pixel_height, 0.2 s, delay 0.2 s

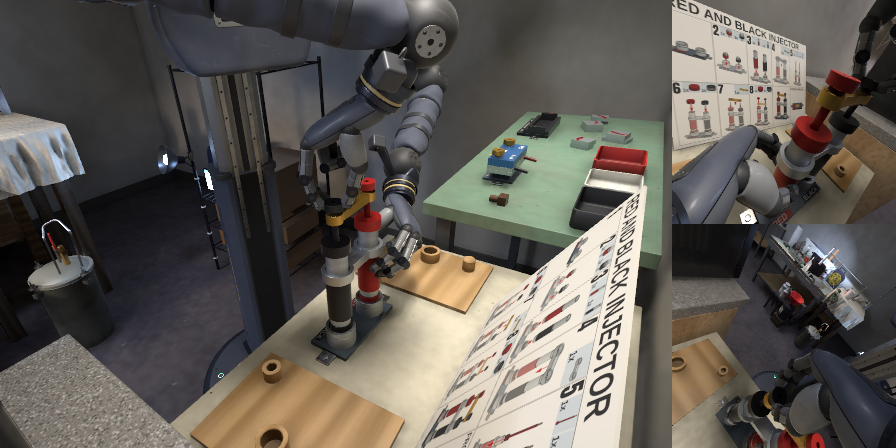R -14 216 475, 0 100 0, -96 0 28, 18, tips 14 32 124, 24 65 125, 6 64 125, -10 41 58, -21 40 52. L 35 369 547, -68 57 -47, -57 0 82, 30, tips 15 -26 124, 24 -70 125, 5 -71 125, -10 -43 56, -22 -42 51. Base. Camera 475, -3 47 88, 100 6 0

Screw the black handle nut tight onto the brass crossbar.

R334201254500599500484t505531486i497482494m499484493r499501498l500501499 L369262102501500500485t501465486i498519494m500517494r500501500l500500500 B500500500
